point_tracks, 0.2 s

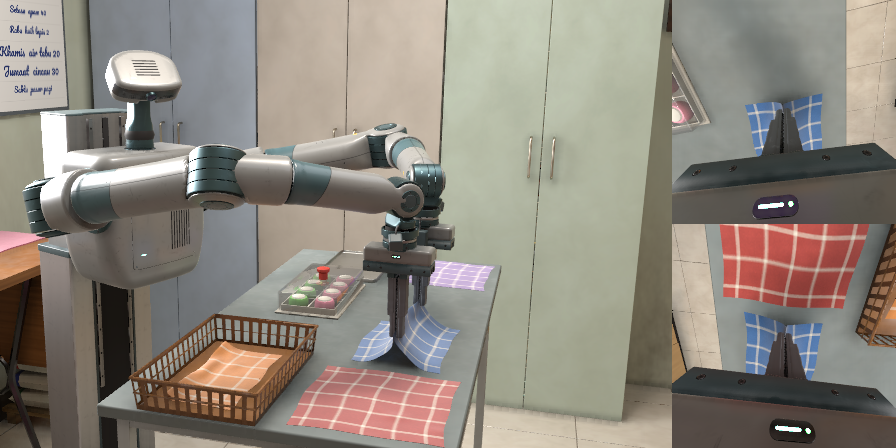R 117 203 1459, -1 98 22, -95 -8 31, 2. L 182 162 1650, -2 98 19, 95 8 -31, 2. Base. Camera 569, 2 -98 -21
0: (397.9, 268.8, 1.433)
1: (401.7, 329.7, 1.456)
2: (390.5, 328.3, 1.463)
10: (421.6, 243.8, 1.627)
11: (424.1, 298.4, 1.647)
12: (414.1, 297.2, 1.653)
base: (0.000, 0.000, 0.000)

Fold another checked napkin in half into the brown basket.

0: (398.2, 253.9, 1.427)
1: (402.3, 315.3, 1.450)
2: (390.5, 313.9, 1.457)
10: (422.1, 230.7, 1.621)
11: (424.9, 285.7, 1.640)
12: (414.2, 284.5, 1.647)
base: (0.000, 0.000, -0.001)
